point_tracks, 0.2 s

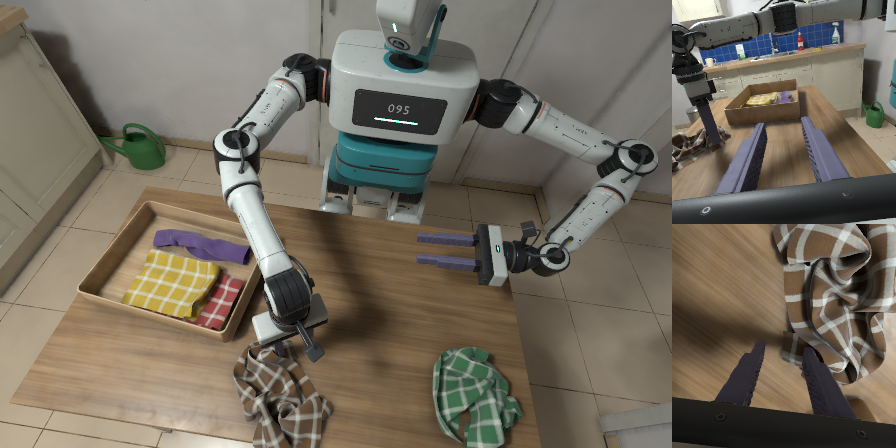R -92 260 737, -7 59 80, -91 29 -29, 48. L 192 54 757, -98 -8 17, 17 -79 59, 45. Base. Camera 800, 6 -59 -80
0: (290.5, 323.2, 0.641)
1: (307.4, 336.8, 0.747)
2: (277.5, 349.1, 0.727)
10: (478.2, 252.5, 0.737)
11: (421.7, 235.3, 0.776)
12: (421.2, 259.5, 0.737)
base: (0.000, 0.000, 0.000)

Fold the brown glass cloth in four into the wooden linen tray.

0: (289.3, 325.9, 0.649)
1: (306.2, 339.1, 0.755)
2: (276.5, 351.3, 0.735)
10: (478.2, 252.4, 0.737)
11: (421.7, 235.3, 0.776)
12: (421.2, 259.5, 0.737)
